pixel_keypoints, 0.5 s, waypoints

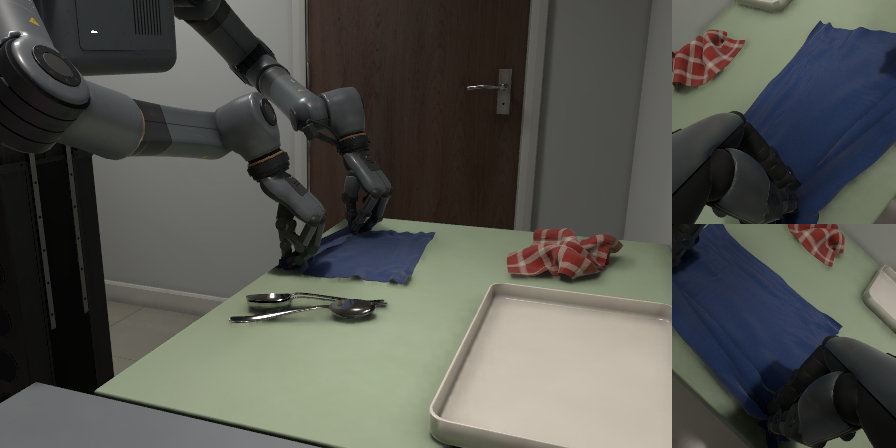R -69 48 1010, -22 91 35, 95 28 -14, 0, tips 16 39 124, 24 52 125, 6 50 125, -14 43 56. L 38 3 1187, -23 92 33, -78 -38 50, 0, tips 15 -38 124, 24 -49 125, 6 -49 125, -14 -43 56. Base. Camera 333, 0 -97 -26

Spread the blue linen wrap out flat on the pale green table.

R471439500440537502471551497t500483499i502519498m500521500r500497510 L535410500509493507531508494t502515499i502478499m500477499r500502510 B500500500
